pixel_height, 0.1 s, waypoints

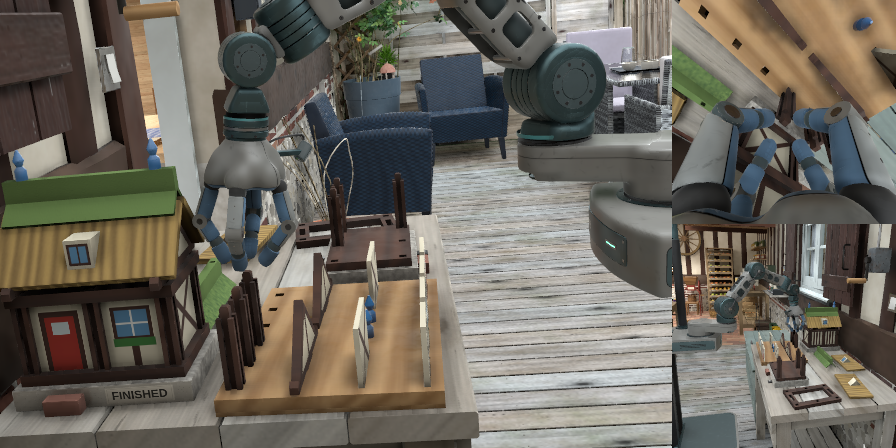R -156 301 1036, -13 99 0, -11 -2 -99, 37, tips 0 -28 157, 28 0 157, 0 28 158, -27 0 157. Base. Camera 460, -2 25 97, 100 10 0

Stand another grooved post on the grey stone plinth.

R245264141500499498500t500500500i500500500m500500500r495500501
